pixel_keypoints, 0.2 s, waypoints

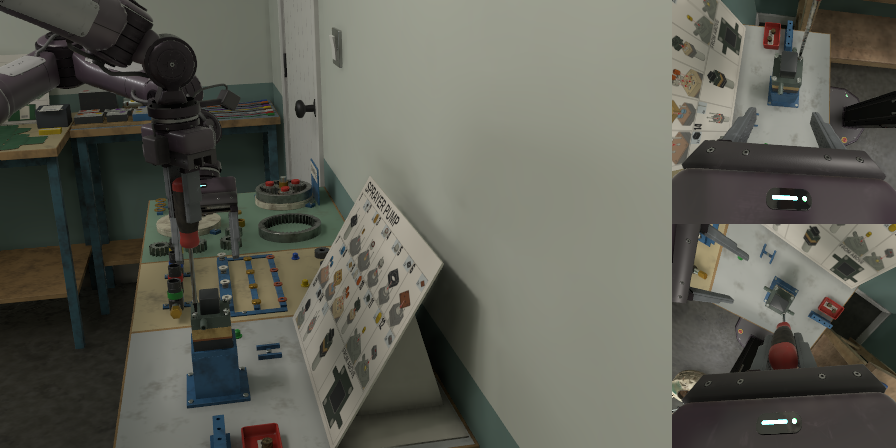R -212 -19 1111, 4 94 33, 70 21 -68, 29. L -207 47 1271, 13 96 -27, -98 9 -16, 78. Base. Camera 646, -3 -94 -33

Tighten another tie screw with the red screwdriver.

R340354499343478487356479512 L365437500 B500500500
